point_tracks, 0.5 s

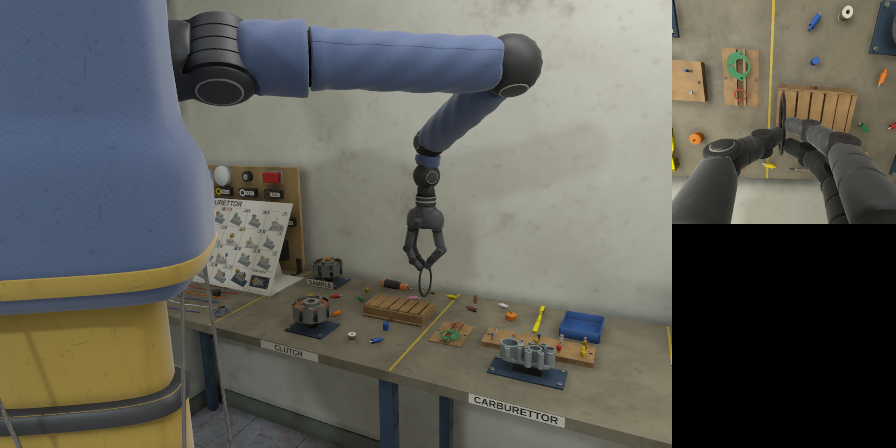R 265 116 1464, 2 97 25, -86 -11 50, 0, tips 0 -11 175, 15 9 178, -15 9 178. Base. Camera 632, -4 -97 -22
0: (424.3, 223.0, 1.434)
1: (426.5, 262.2, 1.459)
2: (420.1, 261.2, 1.469)
3: (0.000, -0.011, 0.175)
4: (0.015, 0.009, 0.178)
5: (-0.015, 0.009, 0.178)
base: (0.000, 0.000, 0.000)

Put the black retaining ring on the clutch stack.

0: (415.4, 208.3, 1.395)
1: (410.8, 247.2, 1.435)
2: (404.8, 245.0, 1.445)
3: (0.000, 0.010, 0.164)
4: (0.015, -0.007, 0.170)
5: (-0.015, -0.007, 0.170)
